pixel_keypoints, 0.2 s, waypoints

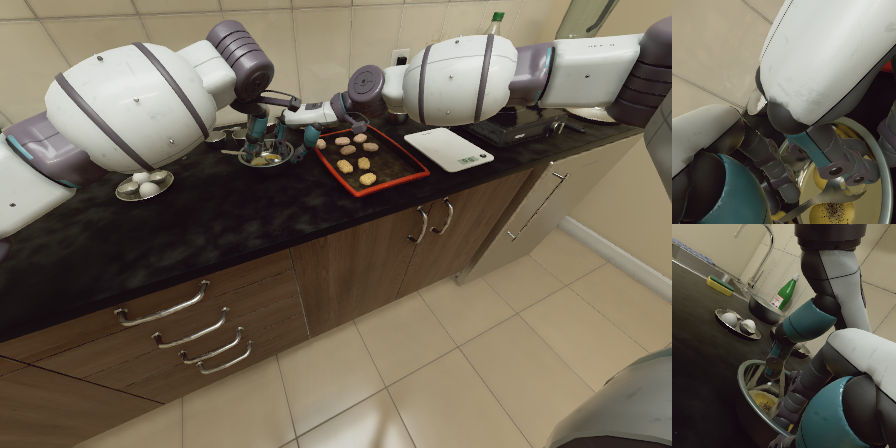R -123 -182 637, -42 59 69, -90 -37 -23, 1, tips 22 46 153, 30 67 154, 6 68 155. L -220 -194 627, -34 68 65, 8 71 -70, 16, tips 21 -40 153, 34 -76 154, 9 -76 155. Camera 374, 0 -69 -72

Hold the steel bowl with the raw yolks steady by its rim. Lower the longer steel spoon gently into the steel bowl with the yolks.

R468336500456398498450395501t501510497i500494498m499497498 L421320500t500501500i500500500m500500500
